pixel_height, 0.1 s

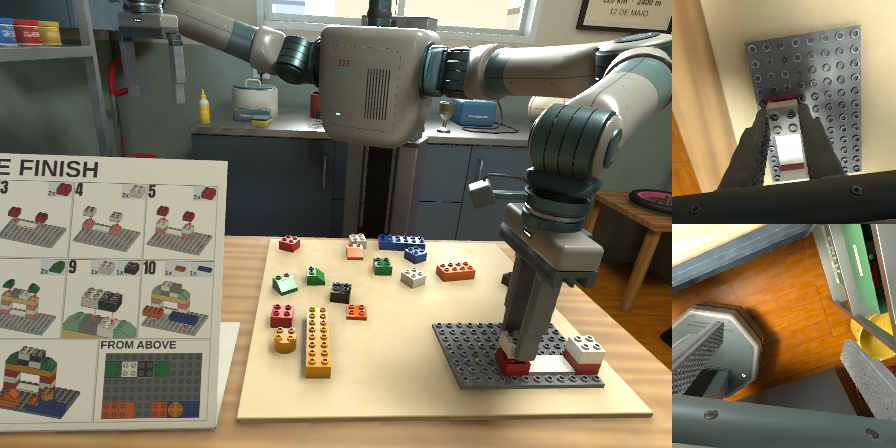R -402 128 991, 0 100 0, -90 0 44, 128. L 254 339 441, 0 100 0, -7 0 100, 30. Base. Camera 399, 2 39 92, 100 -5 0

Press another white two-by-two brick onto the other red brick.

R155094271 L516341057500500500488 B500500500
